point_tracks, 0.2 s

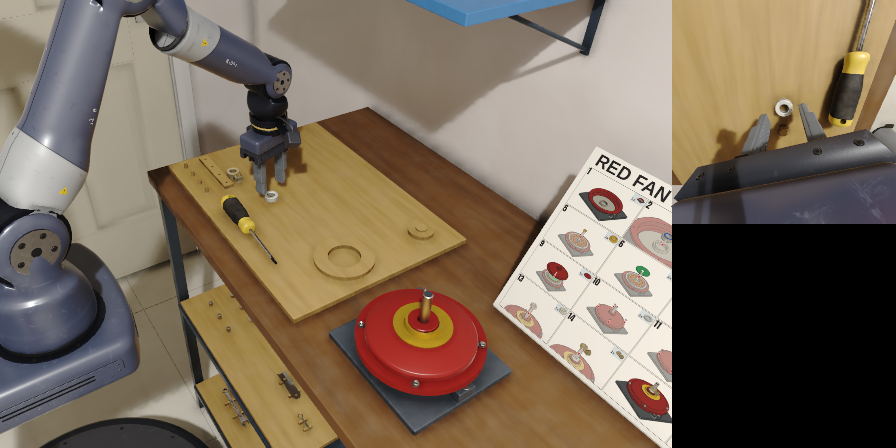R -129 -84 1168, -4 78 62, -61 47 -63, 43. Base. Camera 715, 3 -78 -62
0: (267.9, 127.0, 1.093)
1: (280.6, 174.0, 1.188)
2: (258.7, 187.6, 1.148)
base: (0.000, 0.000, 0.000)

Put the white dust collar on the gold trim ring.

0: (268.4, 127.3, 1.092)
1: (281.1, 174.3, 1.186)
2: (259.2, 188.0, 1.146)
